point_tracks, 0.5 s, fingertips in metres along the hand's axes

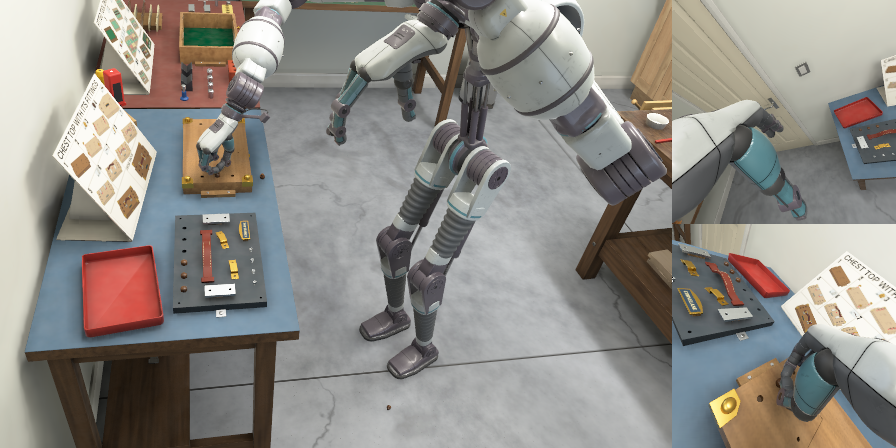R -353 -155 1772, -10 76 64, -75 36 -56, 0, tips 24 49 133, 28 64 135, 9 55 80. L 62 -169 979, -10 76 64, 86 -26 44, 119, tips 21 14 152, 30 -130 154, 6 -130 154. Base. Camera 1906, 10 -76 -64
0: (214.0, 135.5, 1.696)
1: (218.1, 169.3, 1.778)
2: (212.2, 171.5, 1.767)
3 thumb: (0.024, 0.049, 0.133)
4 index: (0.028, 0.064, 0.135)
5 middle: (0.009, 0.055, 0.080)
10: (384.0, 49.4, 0.902)
11: (407.2, 111.4, 1.010)
12: (336.4, 127.4, 0.948)
13 thumb: (0.021, 0.014, 0.152)
14 index: (0.030, -0.130, 0.154)
15 middle: (0.006, -0.130, 0.154)
base: (0.000, 0.000, 0.000)

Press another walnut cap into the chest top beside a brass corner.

0: (214.0, 133.2, 1.692)
1: (218.0, 167.2, 1.774)
2: (212.2, 169.3, 1.762)
3 thumb: (0.025, 0.055, 0.130)
4 index: (0.029, 0.058, 0.132)
5 middle: (0.009, 0.056, 0.079)
10: (384.5, 49.3, 0.902)
11: (407.6, 111.3, 1.010)
12: (336.9, 127.3, 0.948)
